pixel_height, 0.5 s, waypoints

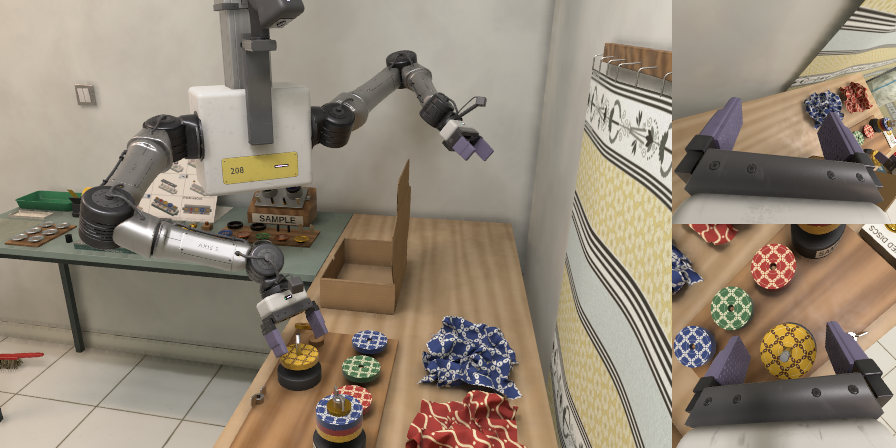R -79 599 960, 44 77 -47, -73 0 -68, 94. L 371 324 1428, 54 55 -64, -66 -20 -73, 94. Base. Camera 706, 0 34 94, 100 1 0

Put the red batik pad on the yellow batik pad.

R332342140497536497500 L477152382 B500500500
